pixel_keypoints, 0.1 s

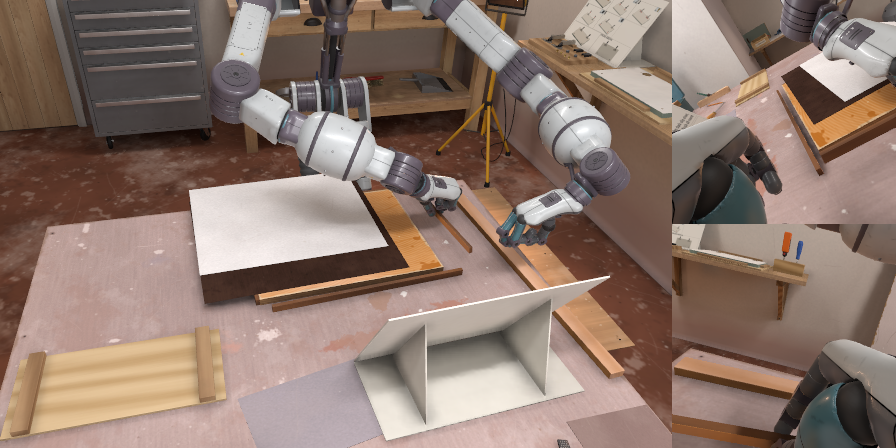R 275 -37 1557, 5 54 84, 98 -18 6, 0, tips 21 44 153, 24 69 155, 9 55 80. L 433 53 1361, -18 79 59, 94 -5 34, 19, tips 24 -30 133, 25 -86 136, 9 -54 92. Base. Camera 1678, 2 -82 -57

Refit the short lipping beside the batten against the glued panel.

R607440500594481499601480500t501511497i502488496m500500500 L700471500688531501673533499t500501501i500500500m500500499 B500500500
